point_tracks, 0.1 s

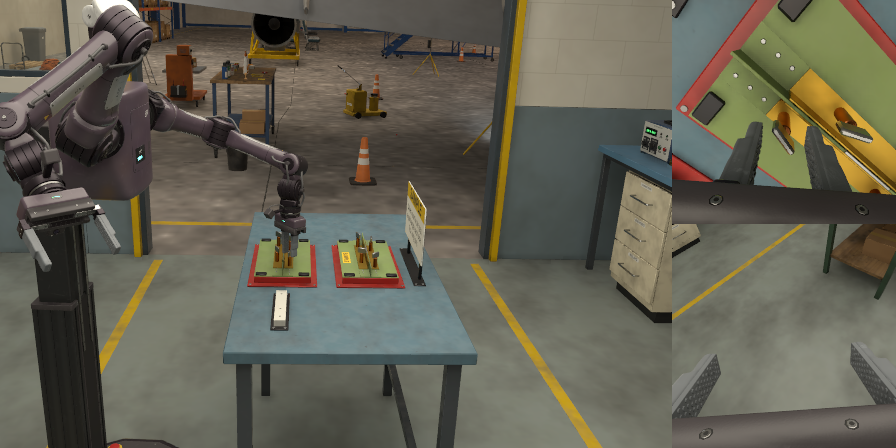R -423 50 1104, 56 76 -33, -68 20 -71, 110. L -150 88 2154, -3 95 31, -64 -26 72, 35. Base. Camera 853, 3 -95 -31
0: (49.3, 199.0, 1.143)
1: (115.6, 244.3, 1.150)
2: (41.1, 262.3, 1.058)
10: (289.1, 214.7, 2.117)
11: (283.6, 247.6, 2.174)
12: (293.7, 252.5, 2.134)
base: (0.000, 0.000, 0.000)

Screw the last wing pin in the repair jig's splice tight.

0: (49.4, 199.1, 1.143)
1: (115.7, 244.3, 1.150)
2: (41.2, 262.3, 1.058)
10: (289.3, 214.5, 2.117)
11: (286.4, 248.7, 2.163)
12: (291.2, 251.1, 2.144)
